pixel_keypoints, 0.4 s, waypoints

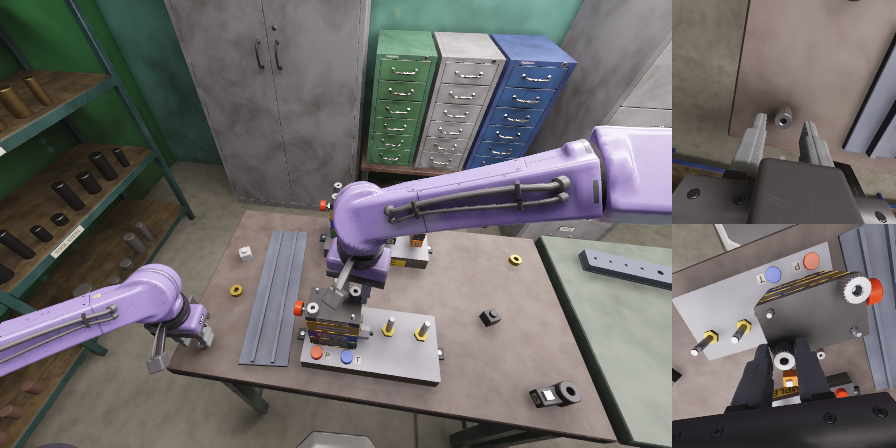R 36 127 522, 0 67 74, -96 -20 18, 26. L -303 251 613, 0 67 74, 100 2 -2, 37. Base. Camera 670, 0 -67 -74

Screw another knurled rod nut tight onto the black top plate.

R522542502527589529510611473 L338635500374670500349669500 B500500500
